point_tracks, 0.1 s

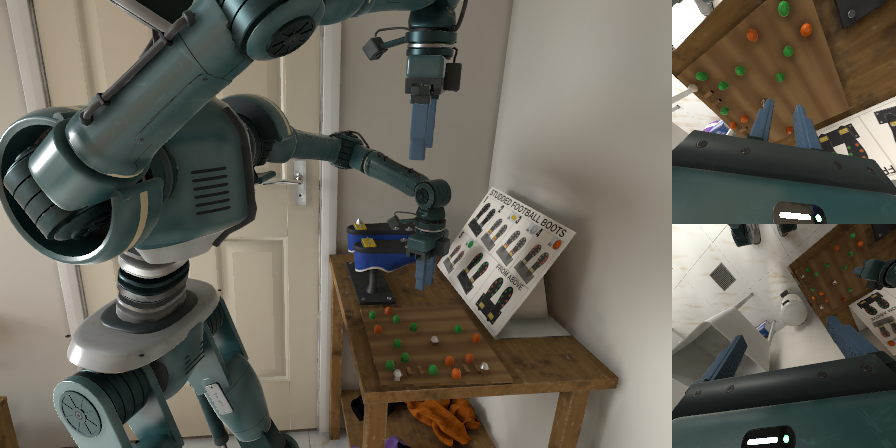R 126 -116 653, -2 95 32, 28 -30 91, 110. L 204 134 1029, -2 95 31, 63 -23 74, 28. Base. Camera 583, 2 -95 -32
0: (428.3, 56.4, 0.615)
1: (416.0, 150.7, 0.593)
2: (425.5, 138.3, 0.712)
10: (428.2, 231.7, 0.991)
11: (428.5, 277.6, 1.046)
12: (418.5, 284.4, 1.011)
base: (0.000, 0.000, 0.000)

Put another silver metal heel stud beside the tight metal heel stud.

0: (428.3, 56.6, 0.615)
1: (416.0, 150.8, 0.594)
2: (425.4, 138.4, 0.712)
10: (435.9, 252.4, 0.970)
11: (434.6, 297.8, 1.026)
12: (427.2, 306.2, 0.987)
